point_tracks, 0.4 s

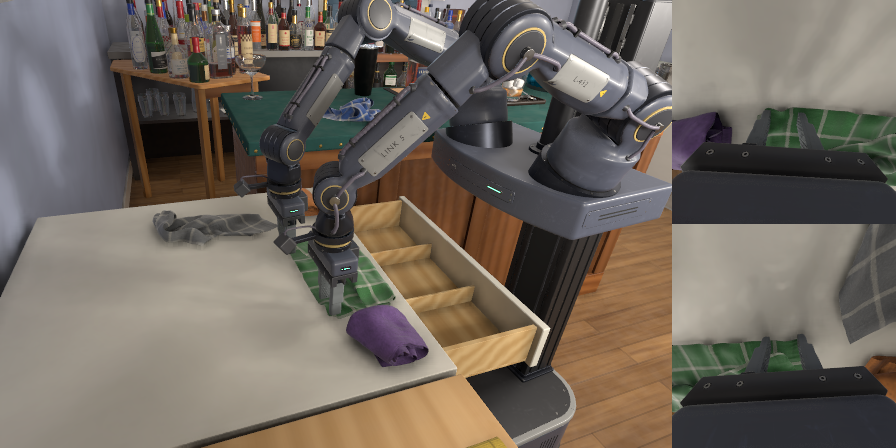R -107 41 953, -2 87 50, -41 -46 79, 38. L -11 137 789, -4 87 49, -40 -47 79, 38. Base. Camera 1301, 4 -87 -49
0: (283.8, 192.2, 0.892)
1: (290.4, 248.3, 0.930)
2: (281.9, 235.2, 0.975)
10: (331.4, 242.7, 0.730)
11: (322.7, 289.4, 0.812)
12: (335.1, 308.6, 0.766)
base: (0.000, 0.000, 0.000)

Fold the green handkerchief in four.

0: (284.3, 194.4, 0.890)
1: (290.4, 249.3, 0.932)
2: (283.4, 238.4, 0.969)
10: (330.2, 242.2, 0.735)
11: (322.8, 290.3, 0.813)
12: (333.0, 306.0, 0.775)
